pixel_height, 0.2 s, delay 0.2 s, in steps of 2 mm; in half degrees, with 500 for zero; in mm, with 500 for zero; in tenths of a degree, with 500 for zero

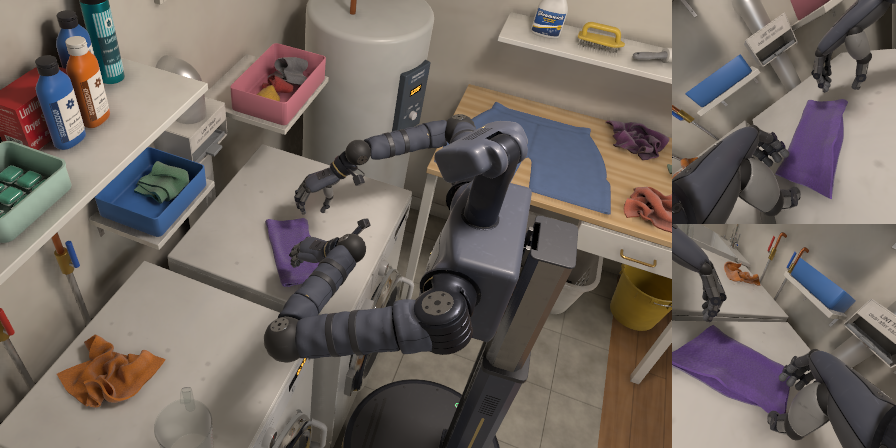R 6 1275 1322, -12 99 -12, -97 -14 -20, 45, tips 15 17 124, 21 76 126, 4 77 125, -13 77 121, -28 79 109. L 8 1280 1116, -7 98 18, 84 15 -51, 44, tips 15 -17 124, 21 -76 125, 4 -77 125, -13 -77 121, -28 -78 110. Base. Camera 2224, 4 71 70, 100 -6 0

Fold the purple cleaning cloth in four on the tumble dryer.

R314216475498520499501t500500500i500501500m500501500r500499500l500500500 L302264473502533499501t500500500i500500500m500500500r500500500l500500500 B500500500
